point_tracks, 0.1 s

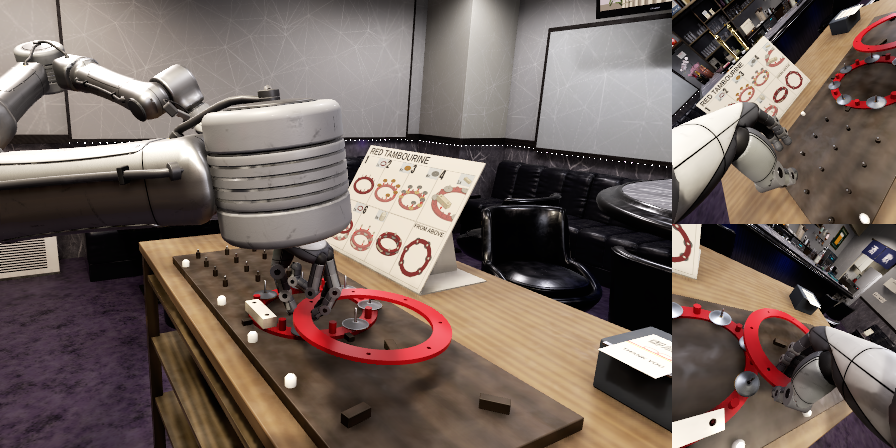R -46 120 728, -1 97 24, 98 5 -17, 20, tips 16 33 134, 25 70 135, 7 69 135, -11 46 60. L -235 -85 1092, -3 97 24, -99 0 -11, 36, tips 14 -25 134, 26 -77 136, 7 -76 135, -11 -43 71. Camera 376, 3 -97 -24
0: (303.3, 225.5, 0.699)
1: (290.1, 304.0, 0.731)
2: (317.0, 306.3, 0.724)
3: (0.016, 0.033, 0.134)
4: (0.025, 0.070, 0.135)
5: (0.007, 0.069, 0.135)
6: (-0.011, 0.046, 0.060)
10: (226.9, 128.5, 1.063)
11: (215.1, 183.9, 1.089)
12: (240.8, 184.2, 1.095)
13: (0.014, -0.025, 0.134)
14: (0.026, -0.077, 0.136)
15: (0.007, -0.076, 0.135)
16: (-0.011, -0.043, 0.071)

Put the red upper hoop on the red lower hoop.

0: (285.7, 216.4, 0.745)
1: (279.5, 291.1, 0.776)
2: (295.4, 292.2, 0.772)
3: (0.017, 0.058, 0.125)
4: (0.024, 0.056, 0.131)
5: (0.006, 0.054, 0.129)
6: (-0.011, 0.047, 0.060)
10: (226.7, 128.7, 1.063)
11: (214.8, 184.0, 1.089)
12: (240.8, 184.4, 1.095)
13: (0.014, -0.024, 0.134)
